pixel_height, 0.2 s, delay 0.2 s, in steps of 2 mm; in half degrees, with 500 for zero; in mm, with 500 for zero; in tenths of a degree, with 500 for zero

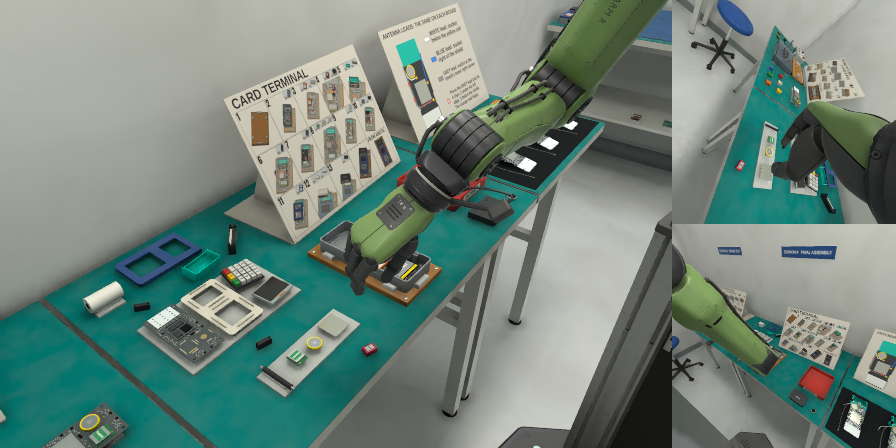R 53 478 550, -14 97 21, -83 0 -55, 17, tips 15 24 124, 16 69 125, 6 44 74, -10 40 66. Base. Camera 1443, 0 57 82, 100 0 0

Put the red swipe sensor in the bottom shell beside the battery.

R371307458500500500500t500500500i500500500m500500500r500500500 B500500500
